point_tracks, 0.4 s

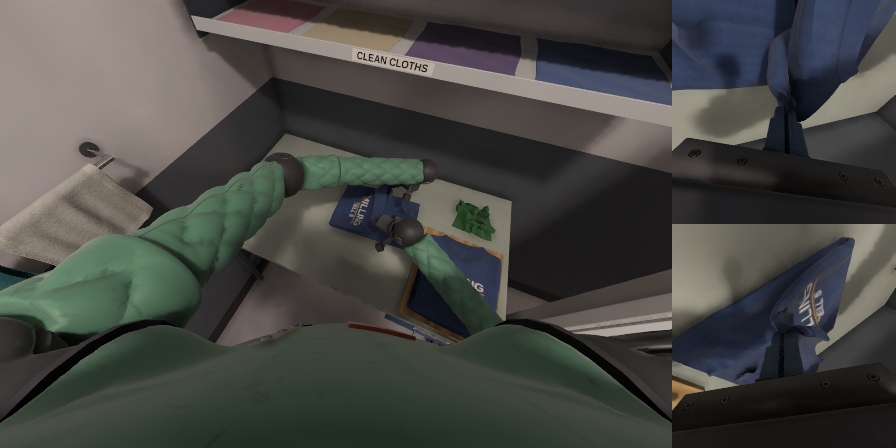R 175 6 880, -22 -10 97, -82 -52 -24, 3. L 253 -173 989, -30 5 95, -82 -52 -23, 2. Base. Head 0 58. Camera 1663, 0 -52 -85
0: (393.9, 228.0, 0.763)
1: (381.7, 226.0, 0.883)
2: (377.2, 222.9, 0.877)
10: (409.0, 177.0, 0.875)
11: (390.3, 182.4, 0.986)
12: (394.2, 185.2, 0.992)
base: (0.000, 0.000, 0.000)
head: (-0.002, 1.013)

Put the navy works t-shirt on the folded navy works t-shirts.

0: (402.3, 234.9, 0.790)
1: (387.0, 232.4, 0.907)
2: (383.4, 229.7, 0.902)
10: (414.8, 186.6, 0.901)
11: (395.2, 189.5, 1.011)
12: (398.3, 192.1, 1.016)
head: (-0.003, 1.010)
